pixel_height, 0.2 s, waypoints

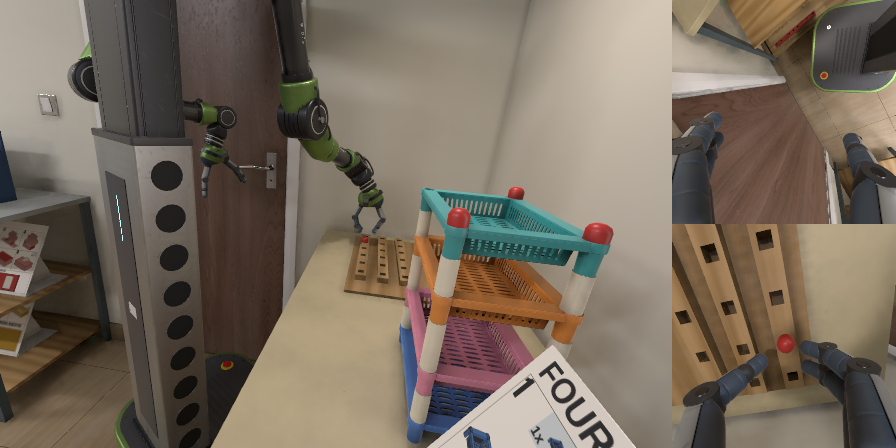R 144 358 1081, 0 100 0, -97 0 24, 35, tips 0 -26 144, 12 25 146, -12 26 146. L -384 245 1105, 21 96 20, -68 29 -67, 126, tips 0 75 145, 12 -74 147, -12 -74 147. Base. Camera 437, 2 31 95, 100 -8 0

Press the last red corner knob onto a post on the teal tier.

R365237044500500501499t500500501i500501501m500500501 L223185191501500500500 B500500501
